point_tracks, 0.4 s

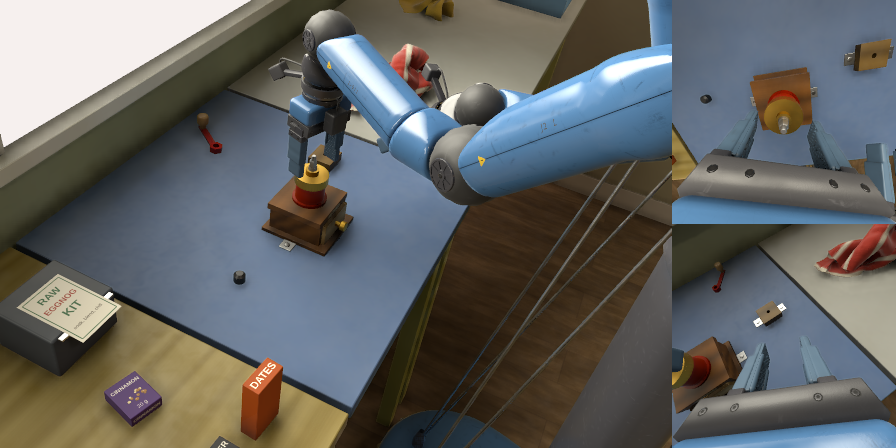R 109 -153 1249, -52 12 85, 79 -33 52, 44. L -36 -108 1147, -12 75 65, 71 -39 58, 70. Base. Camera 813, 11 -75 -65
0: (436.6, 123.8, 1.147)
1: (381.4, 144.3, 1.233)
2: (407.3, 134.9, 1.266)
10: (321.0, 96.6, 1.069)
11: (332.7, 149.8, 1.174)
12: (293.3, 167.9, 1.121)
base: (0.000, 0.000, 0.000)

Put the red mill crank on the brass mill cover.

0: (384.3, 112.4, 1.169)
1: (330.5, 133.8, 1.247)
2: (355.4, 123.1, 1.284)
10: (315.4, 105.1, 1.018)
11: (309.8, 154.1, 1.125)
12: (283.5, 168.8, 1.086)
